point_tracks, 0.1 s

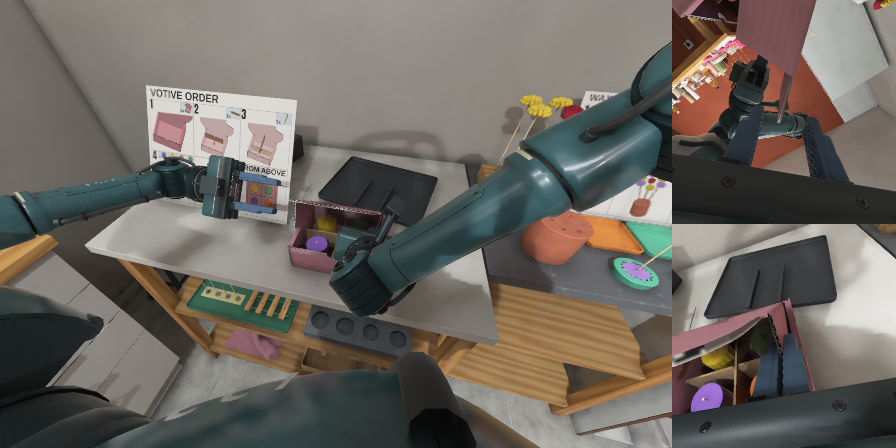R 79 16 503, 23 -26 94, 96 24 -17, 2. L -118 -50 468, 96 18 -19, 17 -98 -7, 40. Base. Head 16 44. Camera 476, 0 -72 -70
0: (368.7, 254.3, 0.390)
1: (369.9, 230.1, 0.505)
2: (381.0, 232.9, 0.501)
10: (212.1, 185.2, 0.491)
11: (272.5, 178.7, 0.466)
12: (267.5, 211.7, 0.470)
base: (0.000, 0.000, 0.000)
head: (0.272, 0.772)

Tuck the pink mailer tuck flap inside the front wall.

0: (368.3, 254.7, 0.390)
1: (370.3, 230.1, 0.504)
2: (380.4, 232.6, 0.501)
10: (213.0, 185.3, 0.490)
11: (273.6, 178.9, 0.465)
12: (268.5, 211.9, 0.470)
head: (0.270, 0.773)
